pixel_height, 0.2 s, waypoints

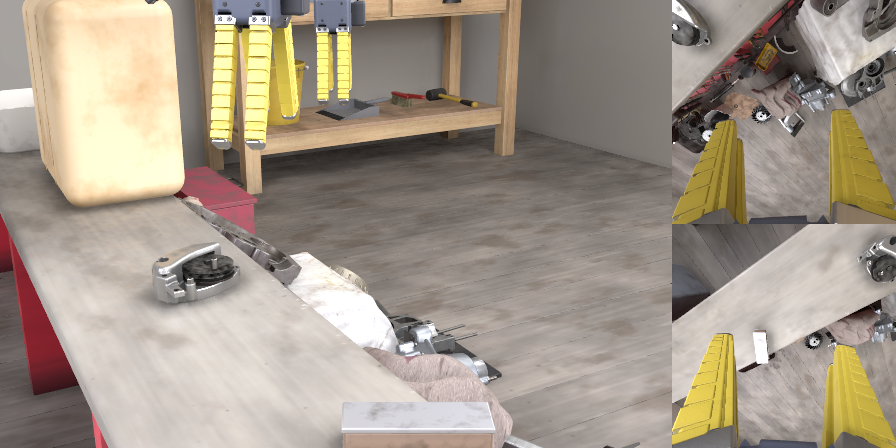R -75 160 769, -1 100 1, 15 0 99, 110. L -4 216 1291, 1 100 -1, 5 1 100, 105. Camera 441, -1 31 95, 100 2 0

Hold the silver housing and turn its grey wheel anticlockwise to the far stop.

R254134273500516503460 L322101221497489499460
